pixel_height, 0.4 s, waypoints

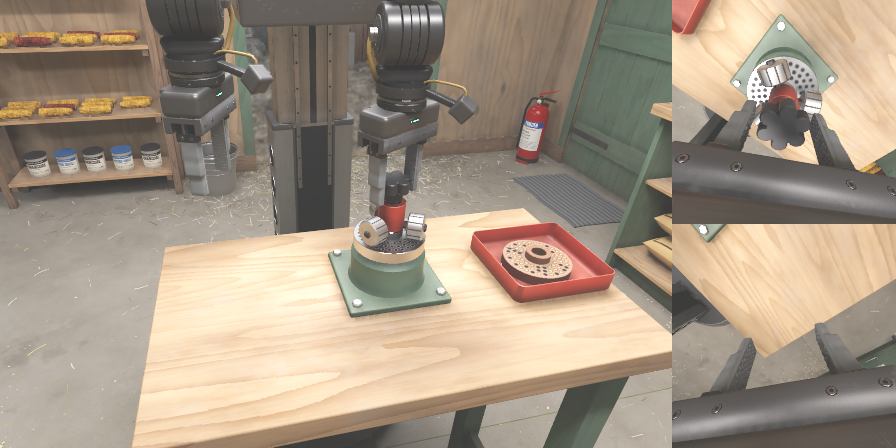R -163 260 555, 0 100 0, -17 0 -99, 68. L 87 296 587, 0 100 0, -74 0 -67, 61. Base. Camera 462, 1 52 85, 100 -1 0

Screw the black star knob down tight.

R211172202500500500500 L393187166500432500500 B500500500
